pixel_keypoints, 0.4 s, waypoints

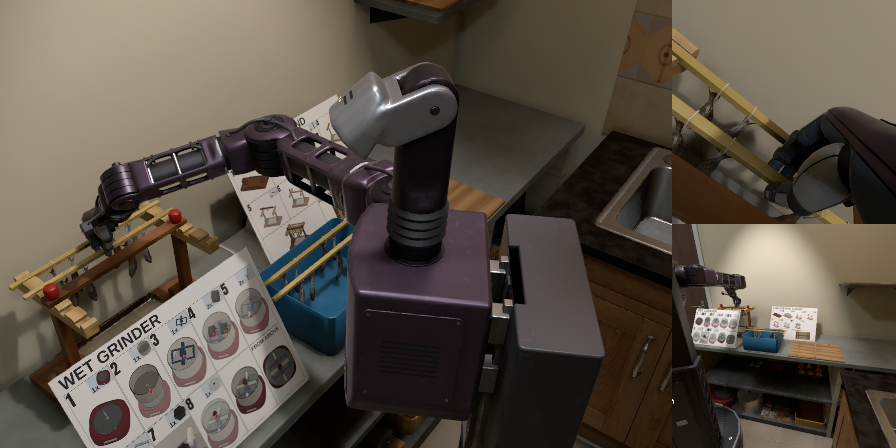R -438 47 1311, 0 80 59, -75 -39 53, 5, tips 11 30 105, 20 47 106, 5 48 105, -8 36 47, -18 35 43. Base. Camera 1079, 1 -80 -60

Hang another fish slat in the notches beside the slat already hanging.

R256458500274541498264531502t500495500i500504500m500504500r500500500l500500500 B500500500
